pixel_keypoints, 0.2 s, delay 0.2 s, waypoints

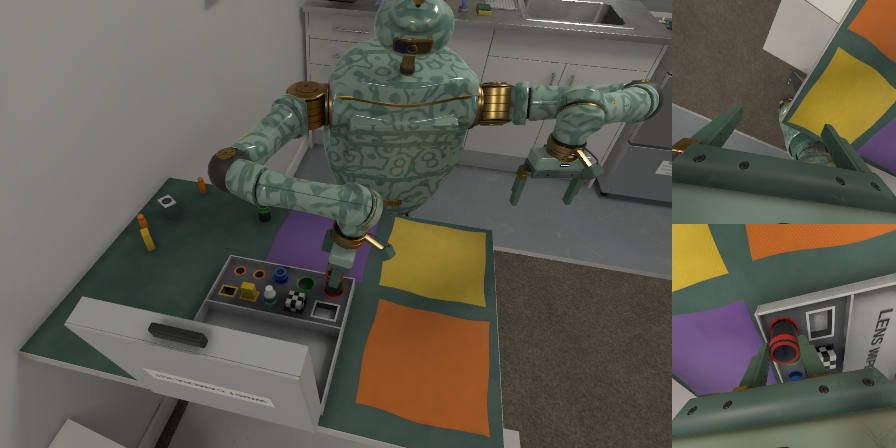R 1 110 922, -19 68 71, -22 67 -71, 39. L 454 -56 928, -1 73 68, -100 2 -4, 110. Base. Camera 798, 1 -73 -69

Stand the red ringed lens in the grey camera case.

R511522505500570490498581519 L723393500674462500731460500 B500500501
